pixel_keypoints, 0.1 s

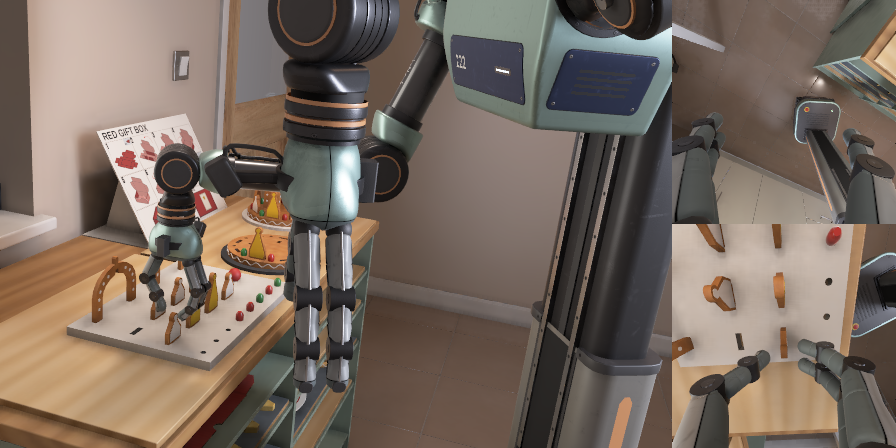R -270 136 1128, -9 95 29, 95 17 -26, 30, tips 0 -24 145, 12 23 147, -12 23 146. L -23 77 534, -10 95 29, -19 -30 93, 126, tips 0 75 145, 12 -74 147, -12 -74 147. Base. Camera 573, 10 -95 -29

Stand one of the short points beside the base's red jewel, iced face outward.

R340539506327635505349643507t500504500i500495500m500495500 L483424500458591500485714500 B500500500
